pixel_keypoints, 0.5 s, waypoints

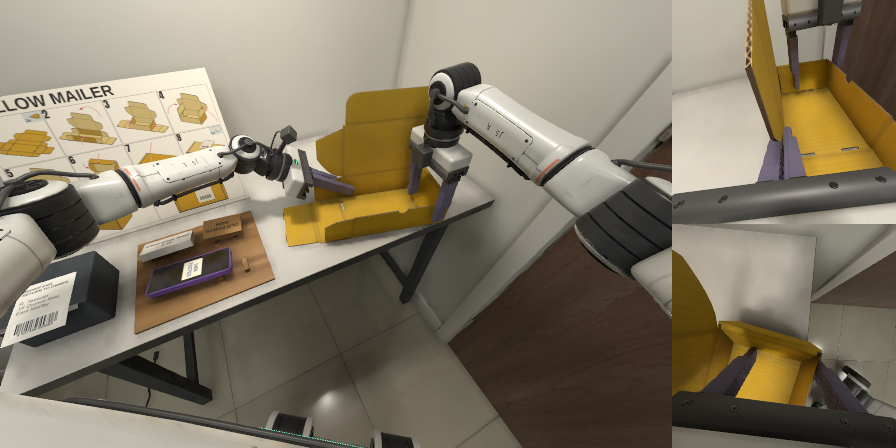R 211 -52 607, 8 65 75, 36 69 -63, 90. L 29 -91 647, 85 19 49, 21 73 -65, 2. Base. Head 9 49. Camera 1209, 0 -66 -75

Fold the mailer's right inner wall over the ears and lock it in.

R609403533590444525609486530 L468425499512448502510443494 B500500500 E499500
